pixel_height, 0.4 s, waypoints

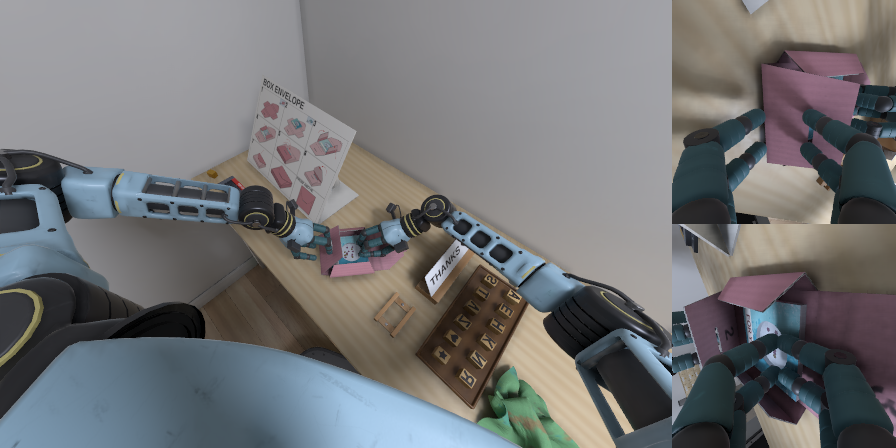R 80 567 309, -74 67 -7, 67 74 8, 0, tips 18 -11 131, 19 1 128, -19 1 127, -19 -10 131. L -43 538 295, 52 85 6, 85 -52 9, 33, tips 19 25 131, 19 -25 131, -19 -25 131, -19 25 131. Base. Camera 586, 0 82 57, 100 0 0

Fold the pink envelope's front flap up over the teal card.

R363248015499500507501t500502499i500503501m500504502r500505498 L336241069497500527501i500500500m500499501r500500501 B500500500
